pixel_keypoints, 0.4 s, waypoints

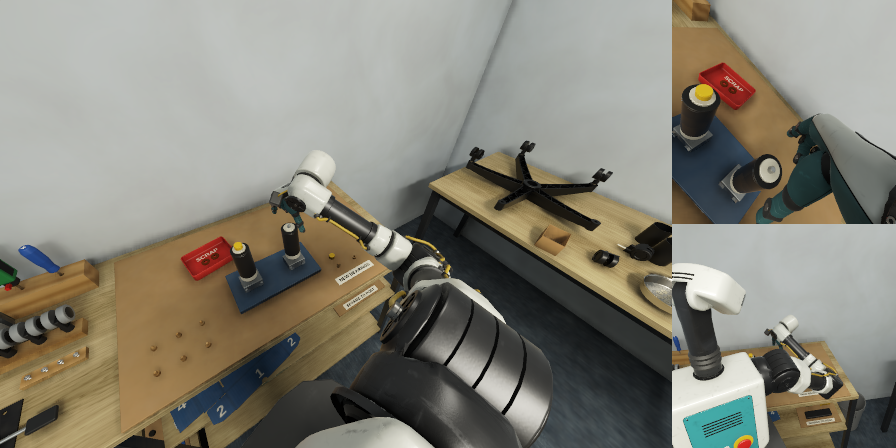R -140 -14 688, -3 72 70, -77 -46 43, 71, tips 15 -12 123, 15 105 124, 6 44 77, -10 41 66, -22 39 59. Base. Head -51 42. Camera 701, 3 -72 -70

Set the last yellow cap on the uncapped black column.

R450433525464492529445477514t500513501i500488501m500500499r500500500l500500499 B500500500
